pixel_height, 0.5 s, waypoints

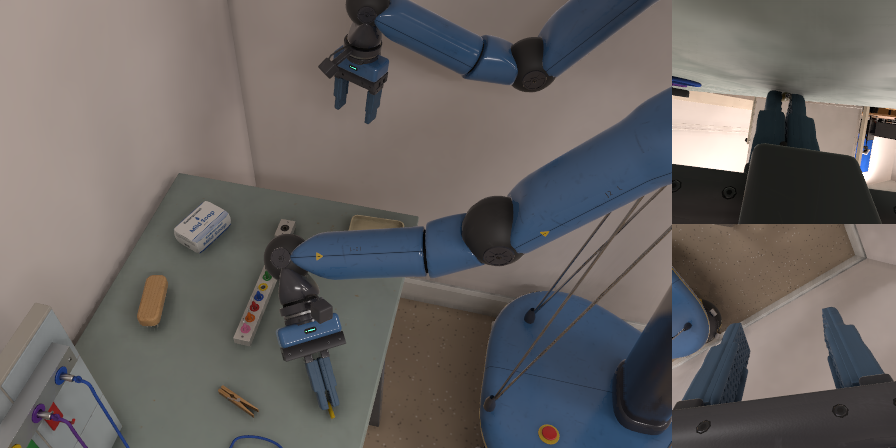R 21 836 1037, -9 100 -2, -82 -6 57, 60. L -32 936 471, 27 56 -79, 95 0 32, 6. Camera 955, -2 75 66, 100 2 0

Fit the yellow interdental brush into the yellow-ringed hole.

R355107119 L326394031507496508501
